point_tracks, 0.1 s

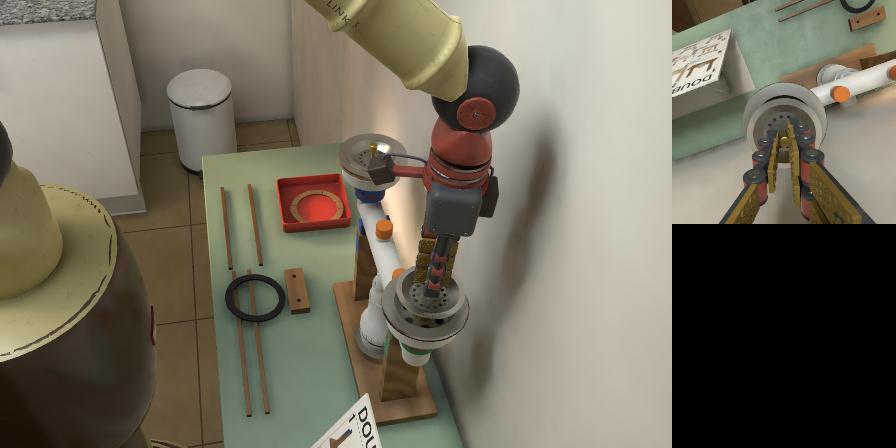R 121 68 832, -4 70 71, 12 -70 70, 9. Camera 1011, 2 -70 -71
0: (447.5, 208.2, 0.747)
1: (431.9, 286.6, 0.822)
2: (432.2, 268.9, 0.842)

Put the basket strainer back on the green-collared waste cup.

0: (442.1, 220.9, 0.761)
1: (428.5, 294.1, 0.839)
2: (428.8, 281.8, 0.853)
